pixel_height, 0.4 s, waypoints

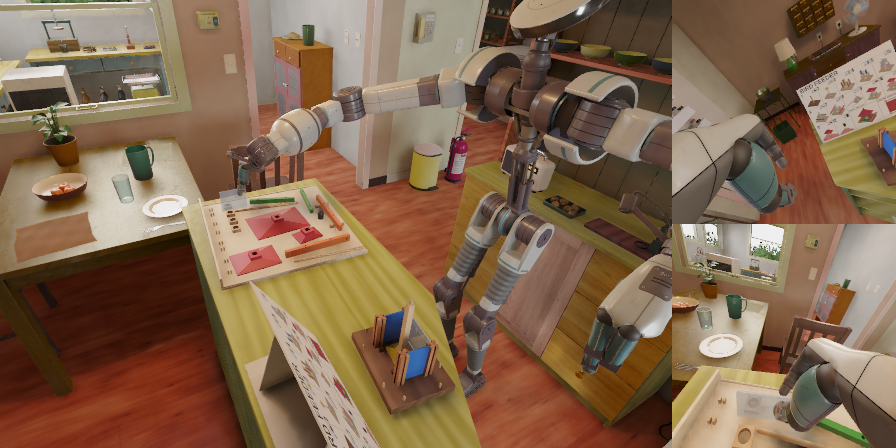R -347 727 1292, -33 94 -3, -19 -4 98, 2, tips 22 42 153, 24 74 155, 9 54 93. L 405 474 364, 0 100 0, 77 0 63, 15, tips 21 -33 153, 23 -83 155, 8 -54 93. Base. Camera 822, 1 56 83, 100 -2 0

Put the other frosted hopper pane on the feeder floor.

R240188092500500501499t500500500i500499500m500500500 L600353347500500500499t500500500i500501500m500500500 B500501500
